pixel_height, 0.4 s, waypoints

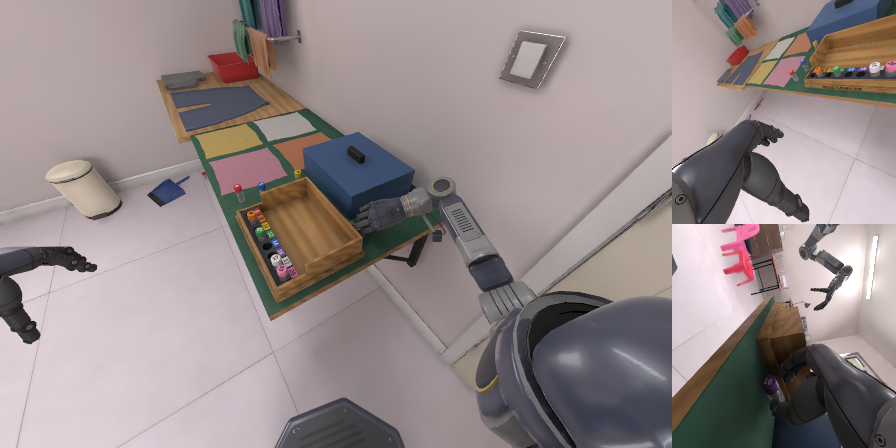R 76 526 486, -58 73 37, -75 -29 -60, 31, tips 15 24 124, 24 70 126, 6 70 125, -10 40 66, -21 39 60. L -442 364 184, 1 100 0, 2 0 -100, 96, tips 15 12 123, 21 -106 124, 4 -106 125, -13 -107 122, -28 -104 102. Base. Camera 557, 0 72 69, 100 0 0

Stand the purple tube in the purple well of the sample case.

R360229022t500500500i500500500m500500500r499499500l500500500 L060296193
